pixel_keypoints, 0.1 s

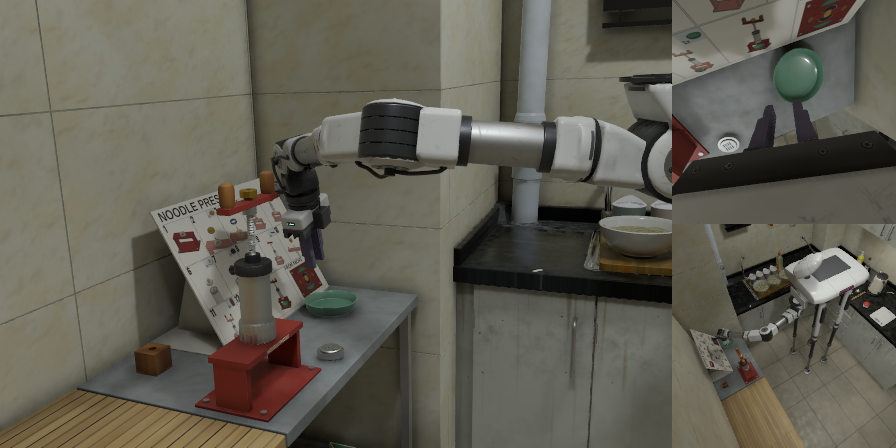R -43 69 1317, 15 88 44, 45 -46 77, 24. Base. Camera 501, -4 -97 -23

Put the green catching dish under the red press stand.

R470511513475595513484578514 B500500500
